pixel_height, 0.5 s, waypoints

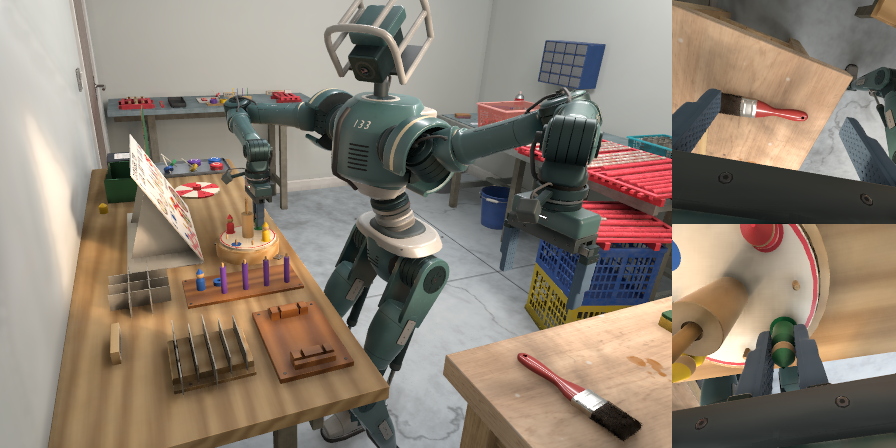R -207 570 1301, -1 100 0, -42 0 91, 20. L 309 357 625, 0 100 0, -50 0 87, 110. Base. Camera 642, 1 40 91, 100 -3 0

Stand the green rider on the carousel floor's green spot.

R258220070499500499513 L538279285500500500500 B500500500
